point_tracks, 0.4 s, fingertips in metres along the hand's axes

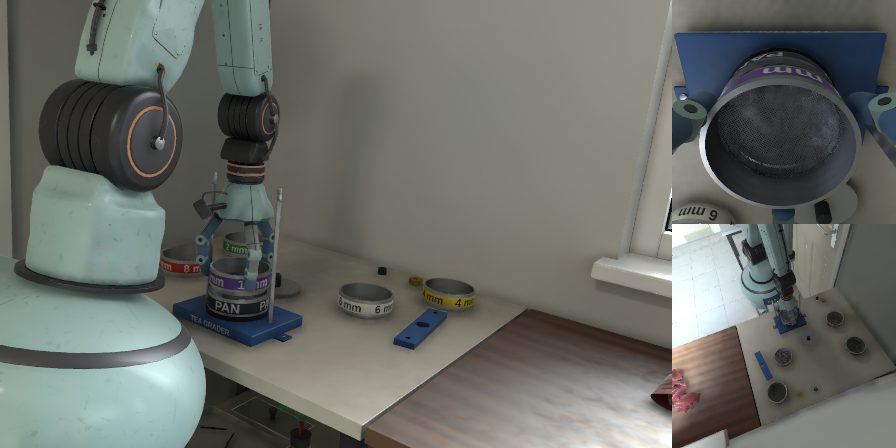R -156 76 1052, -9 97 24, -41 -25 88, 92, tips 0 -56 147, 46 26 147, -47 26 147. Base. Camera 1168, 10 -97 -23
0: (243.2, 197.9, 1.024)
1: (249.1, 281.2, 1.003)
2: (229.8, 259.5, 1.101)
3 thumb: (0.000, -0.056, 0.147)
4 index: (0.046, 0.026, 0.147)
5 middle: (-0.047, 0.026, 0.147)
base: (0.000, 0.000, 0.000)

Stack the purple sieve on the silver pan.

0: (243.2, 202.4, 1.025)
1: (247.8, 284.1, 1.010)
2: (231.0, 264.9, 1.096)
3 thumb: (0.000, -0.041, 0.146)
4 index: (0.026, 0.016, 0.144)
5 middle: (-0.027, 0.015, 0.144)
